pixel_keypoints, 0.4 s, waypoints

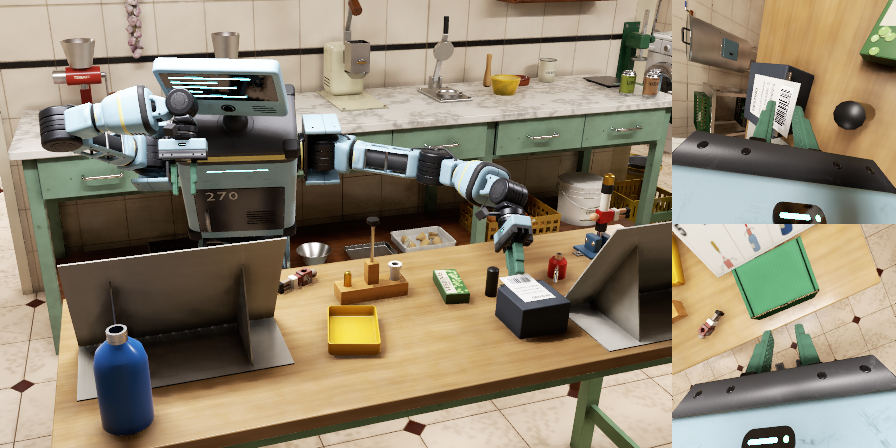R -364 -82 1700, 3 100 -4, -100 3 -9, 31. L 416 110 1629, -3 88 -48, -20 46 86, 24. Base. Camera 826, 0 -92 -39

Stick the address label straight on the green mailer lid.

R347374500 L674501498677571492680566505 B500500500
